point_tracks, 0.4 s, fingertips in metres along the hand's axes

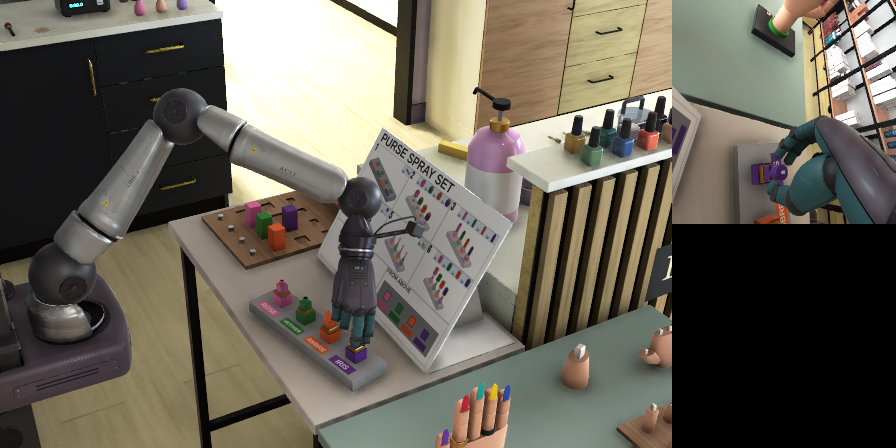R 39 190 1527, -11 79 61, 5 62 -79, 27, tips 15 26 124, 24 68 126, 6 68 125, -10 41 61, -22 40 55. Base. Camera 1033, 1 -86 -51
0: (366.0, 279.4, 1.454)
1: (355.9, 320.4, 1.546)
2: (357.8, 339.3, 1.509)
3 thumb: (0.015, 0.026, 0.124)
4 index: (0.024, 0.068, 0.126)
5 middle: (0.006, 0.068, 0.125)
6 ring: (-0.010, 0.041, 0.061)
7 little: (-0.022, 0.040, 0.055)
base: (0.000, 0.000, 0.000)

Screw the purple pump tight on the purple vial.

0: (363.6, 277.6, 1.459)
1: (345.2, 324.2, 1.538)
2: (367.7, 335.1, 1.520)
6 ring: (-0.010, 0.040, 0.066)
7 little: (-0.021, 0.039, 0.058)
